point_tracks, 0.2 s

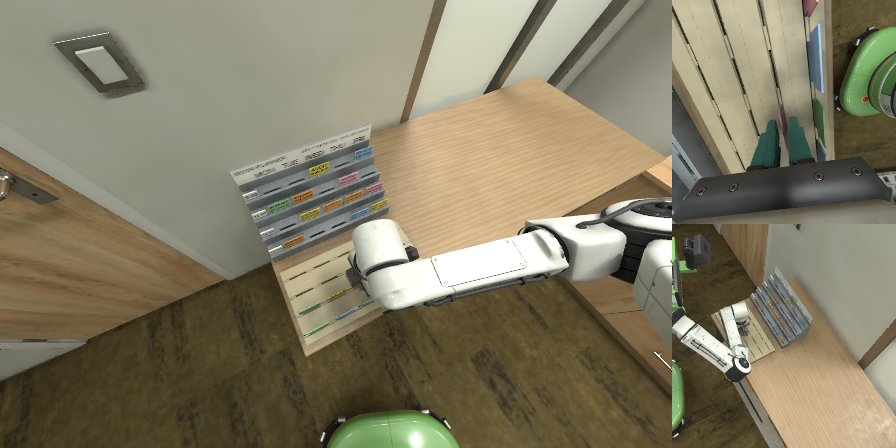R 68 142 558, 0 47 88, 44 79 -42, 16. Base. Head -4 62. Camera 595, 0 -47 -88
0: (368.7, 265.4, 0.452)
1: (358.8, 273.7, 0.566)
2: (365.8, 286.7, 0.551)
base: (0.000, 0.000, 0.000)
head: (-0.076, 1.081)

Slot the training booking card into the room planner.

0: (368.7, 265.2, 0.452)
1: (360.3, 276.4, 0.562)
2: (364.2, 283.6, 0.553)
head: (-0.077, 1.081)
